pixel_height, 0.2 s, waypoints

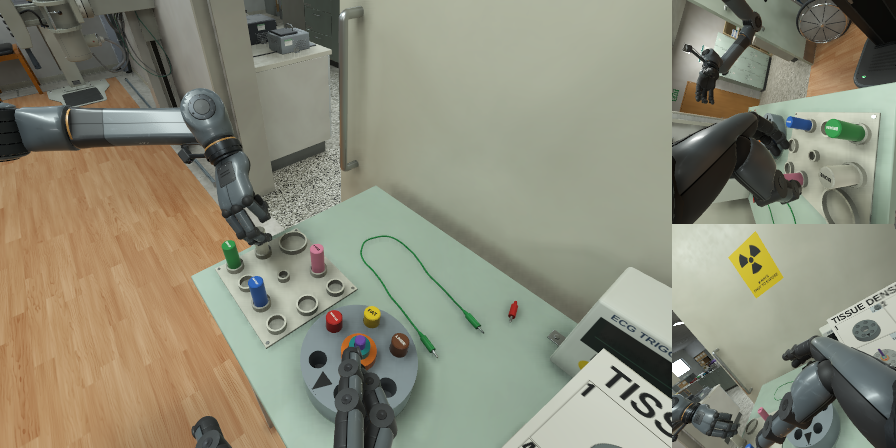R -43 274 101, -29 29 91, 94 -11 33, 96, tips 17 -13 122, 29 106 123, 6 107 125, -18 107 121. L -148 436 479, 48 87 5, -7 -1 100, 47, tips 17 -15 123, 26 -78 125, 6 -79 125, -13 -40 67. Base. Camera 554, -1 67 74, 100 2 0

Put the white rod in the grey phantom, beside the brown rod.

R284402281 L253219104500499500501t500500500i500500500m500500500r500500500 B500500500
